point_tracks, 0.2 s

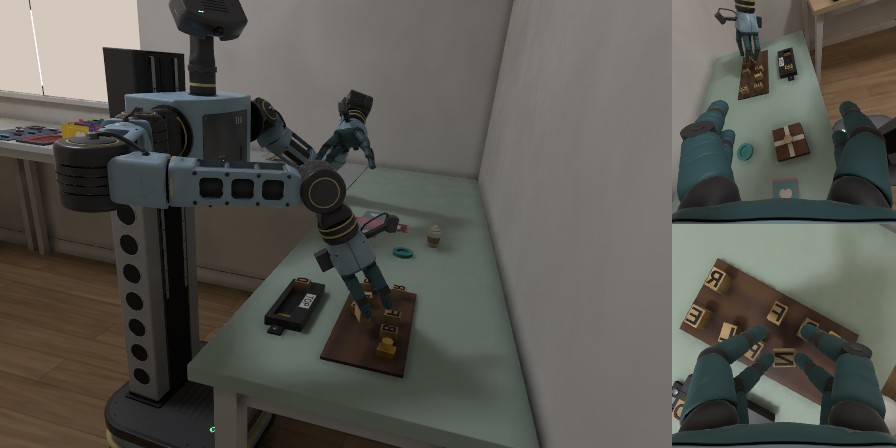R 59 126 719, 38 82 42, 25 35 -90, 34, tips 19 -25 131, 19 25 131, -19 20 132, -19 -19 132. L 22 -152 1050, -18 80 -57, -93 6 37, 112, tips 19 66 131, 19 -66 131, -19 -66 131, -19 66 131. Camera 428, 8 -94 -35
0: (344.2, 240.5, 0.668)
1: (365.3, 290.1, 0.743)
2: (375.8, 306.5, 0.694)
3: (0.019, -0.025, 0.131)
4: (0.019, 0.025, 0.131)
5: (-0.019, 0.020, 0.132)
6: (-0.019, -0.019, 0.132)
10: (351.5, 128.4, 1.119)
11: (319.4, 164.2, 1.075)
12: (369.5, 158.1, 1.026)
13: (0.019, 0.066, 0.131)
14: (0.019, -0.066, 0.131)
15: (-0.019, -0.066, 0.131)
16: (-0.019, 0.066, 0.131)

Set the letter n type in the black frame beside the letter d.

0: (335.6, 226.8, 0.684)
1: (362.2, 280.4, 0.747)
2: (364.3, 296.1, 0.696)
5: (-0.019, 0.004, 0.127)
6: (-0.019, -0.004, 0.128)
